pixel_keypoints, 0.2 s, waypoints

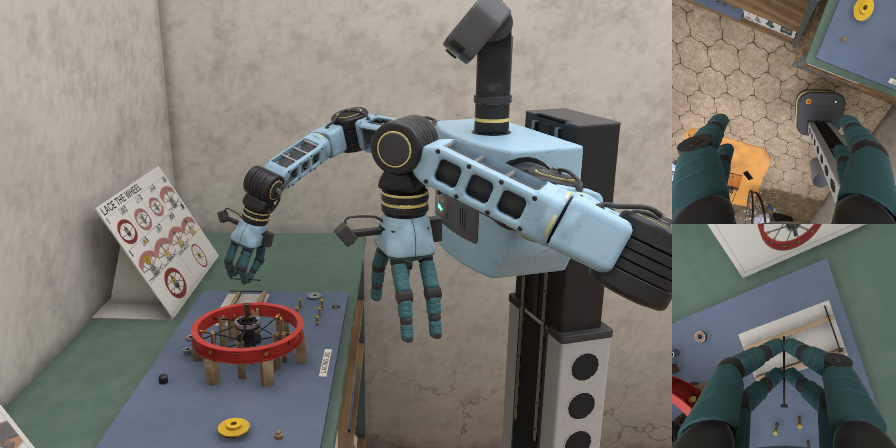R -216 114 1604, -27 90 33, 42 -20 89, 0, tips 19 -7 131, 19 7 131, -19 8 131, -19 -8 131. L 90 112 940, 2 95 30, -24 -28 93, 112, tips 19 66 131, 19 -66 131, -19 -66 131, -19 66 131. Base. Camera 683, -2 -95 -30

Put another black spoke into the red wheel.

R415506453405582459413581455t500501500i500498499m500497499r500502499 L567497500
